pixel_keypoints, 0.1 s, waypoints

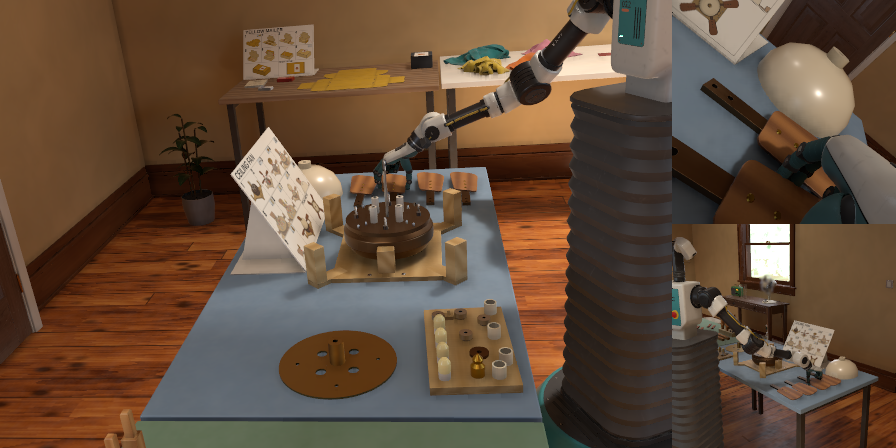R 180 -123 2216, -4 92 40, -99 -9 9, 70, tips 15 3 124, 24 88 125, 6 89 125, -10 40 64, -21 39 57. Base. Camera 1524, -9 -92 -38

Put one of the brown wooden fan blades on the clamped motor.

R558383500567440500544437499t501528498i499486499m500486498r500500497l501500498 B500500500
